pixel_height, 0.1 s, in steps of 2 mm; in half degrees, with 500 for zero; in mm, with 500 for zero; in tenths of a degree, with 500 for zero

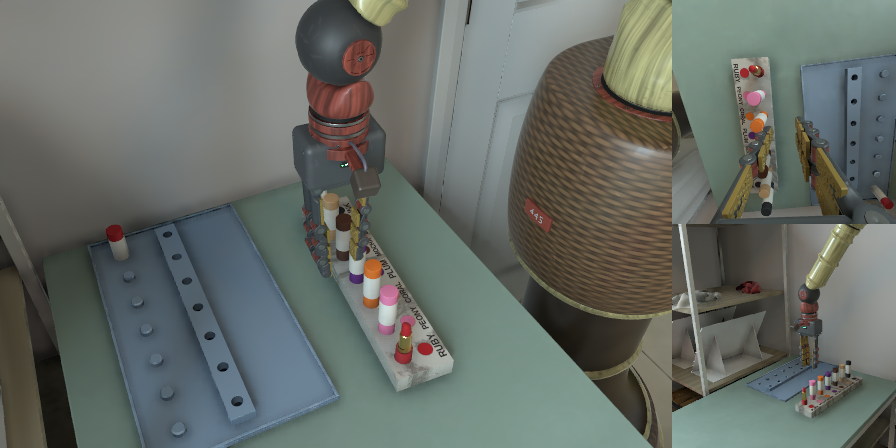R 2 547 563, 0 100 0, -93 0 -37, 35. Base. Camera 1480, 0 67 74, 100 0 0

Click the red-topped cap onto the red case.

R299236468500500500500 B500500500
